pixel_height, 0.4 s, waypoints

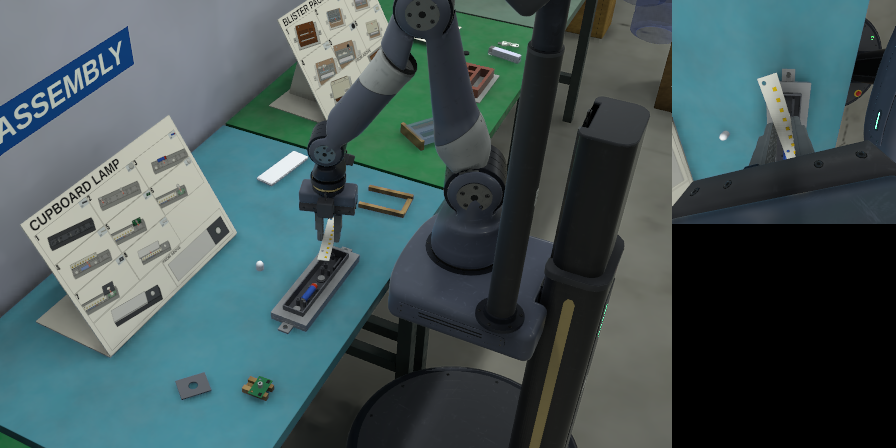R -13 1110 1337, 0 100 0, 99 0 -16, 23. Base. Camera 1204, 0 63 78, 100 0 0

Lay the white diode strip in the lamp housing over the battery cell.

R310273062499536500497 B500500500
